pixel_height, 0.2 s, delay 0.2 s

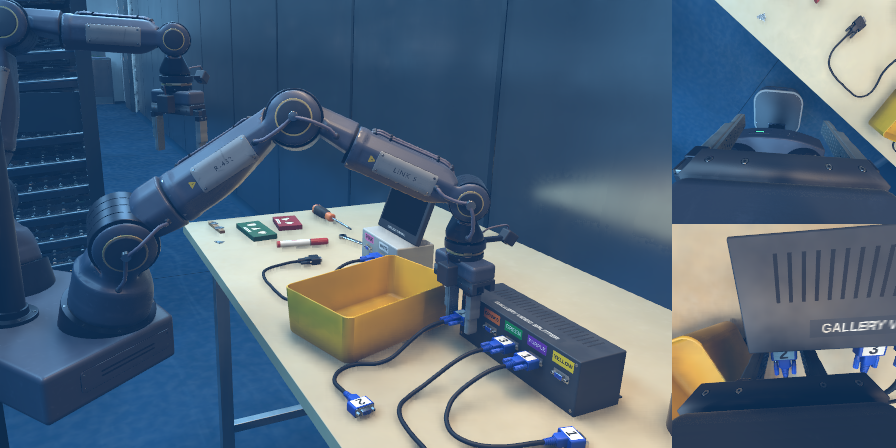R 227 474 995, 3 100 1, 43 0 -90, 44. L -333 232 1325, 0 100 0, 86 0 -51, 110. Camera 522, 0 29 96, 100 -1 0

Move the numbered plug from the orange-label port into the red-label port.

R461309068500500500500 L180146290
